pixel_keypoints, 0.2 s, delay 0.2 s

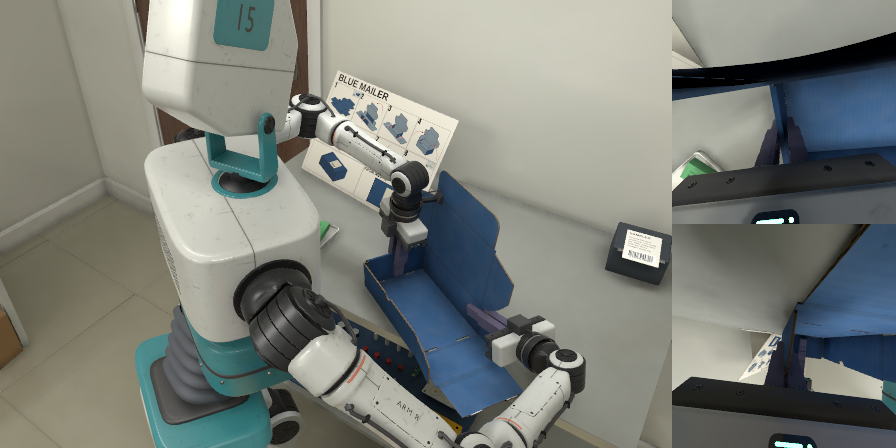R 290 180 1243, -40 -28 87, -91 25 -34, 3. L 138 100 1379, -4 74 67, 41 63 -66, 13. Base. Camera 951, 1 -79 -61

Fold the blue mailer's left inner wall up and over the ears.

R674669501645626504628636498 L564508503561570506555559502 B500500500
